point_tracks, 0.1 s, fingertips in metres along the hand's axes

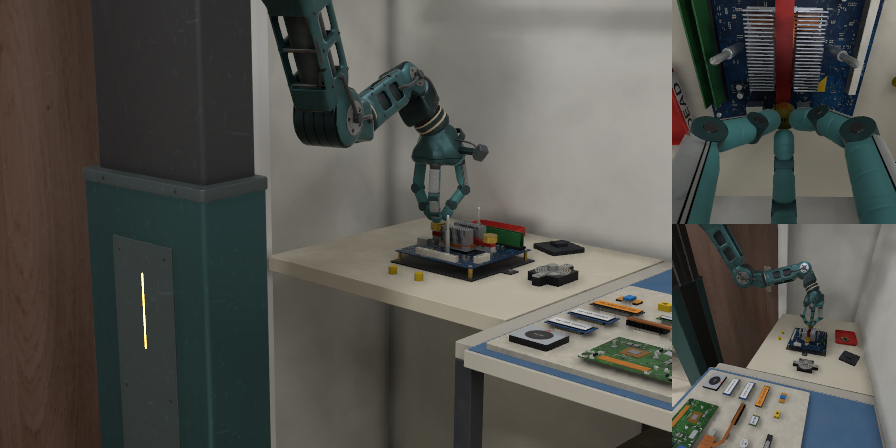R 182 -19 1907, 1 97 23, -96 7 -27, 10, tips 0 -13 151, 12 7 151, -10 6 151. Base. Camera 496, -1 -97 -23
0: (438.0, 145.9, 1.880)
1: (444.6, 212.0, 1.911)
2: (429.1, 213.1, 1.903)
3 thumb: (0.000, -0.013, 0.151)
4 index: (0.012, 0.007, 0.151)
5 middle: (-0.010, 0.006, 0.151)
base: (0.000, 0.000, 0.000)

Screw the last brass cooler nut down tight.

0: (438.0, 145.9, 1.879)
1: (442.1, 212.2, 1.909)
2: (431.6, 212.9, 1.904)
3 thumb: (0.000, -0.005, 0.148)
4 index: (0.002, 0.001, 0.146)
5 middle: (0.000, 0.000, 0.146)
